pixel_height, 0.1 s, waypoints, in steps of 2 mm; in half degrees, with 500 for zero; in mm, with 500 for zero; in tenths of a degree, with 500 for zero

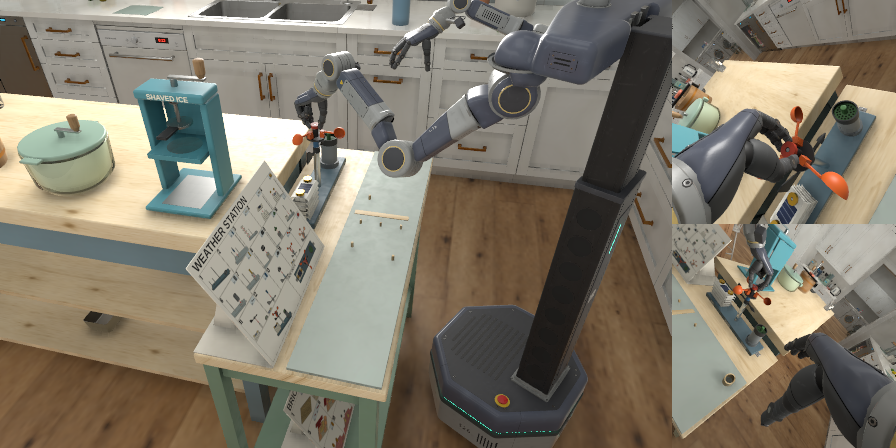R 232 583 1610, -17 99 -3, -97 -17 -19, 96, tips 15 -12 123, 21 106 124, 4 106 125, -13 107 122, -28 104 102. L -80 662 1363, 0 100 0, 75 0 -66, 16, tips 22 -31 124, 24 -65 126, 5 -60 124, -10 -41 57, -21 -40 52. Base. Camera 1705, -1 61 80, 100 2 0

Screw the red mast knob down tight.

R410066561 L314123521500499500487t500501500i501500500m500499500r500501502l501501501 B500500500
